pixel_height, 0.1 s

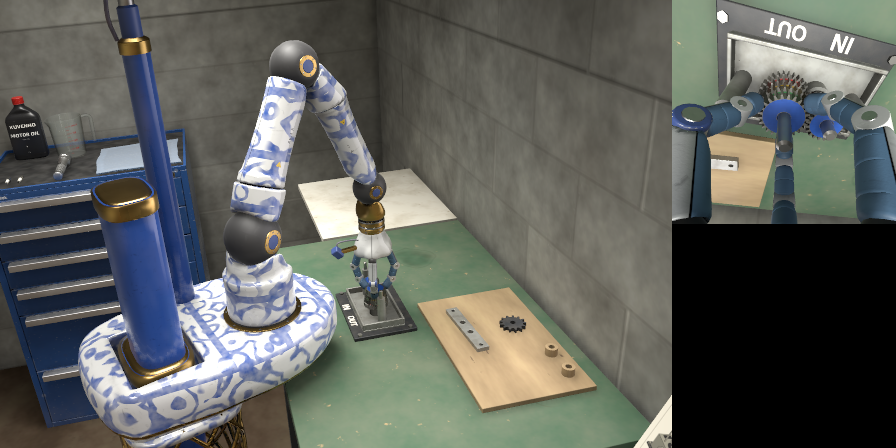R 36 804 1368, 0 100 0, 9 0 100, 41, tips 0 -28 146, 24 15 147, -25 15 147. Base. Camera 891, -3 42 91, 100 7 0

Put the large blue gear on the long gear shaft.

R374280103500500500504t500498500i502501500m498501500 B500500500
